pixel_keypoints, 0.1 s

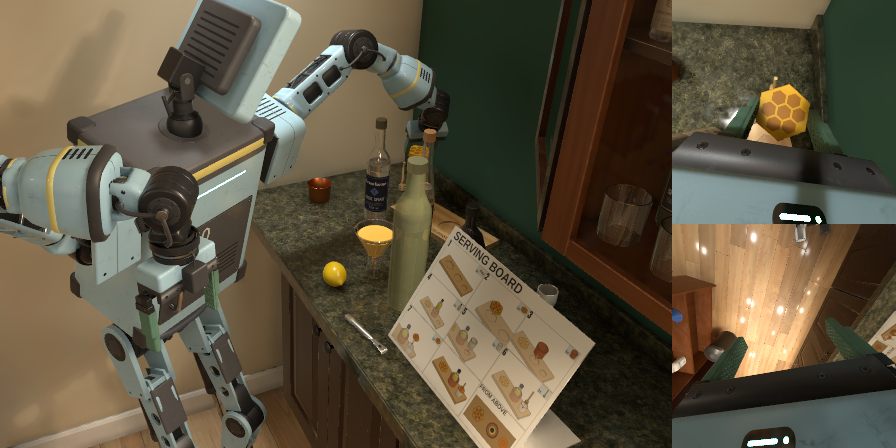R -227 145 1007, -2 86 52, 55 -42 72, 110. L 249 -225 2022, -12 45 88, 98 -9 18, 67. Base. Camera 1891, 2 -86 -52

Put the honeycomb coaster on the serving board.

R340543500 L599375493597406494575411491
